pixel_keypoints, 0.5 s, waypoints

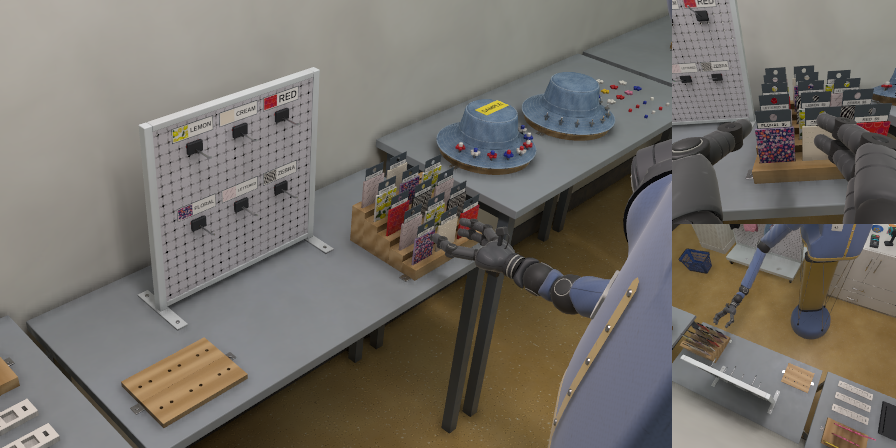R 293 25 2100, -68 -39 61, 72 -24 65, 84, tips 0 -54 177, 15 52 178, -15 53 178. Base. Camera 2076, 5 -83 -56

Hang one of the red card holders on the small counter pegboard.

R689531564640511563665496563t500500500i500500500m500500500 B500500500
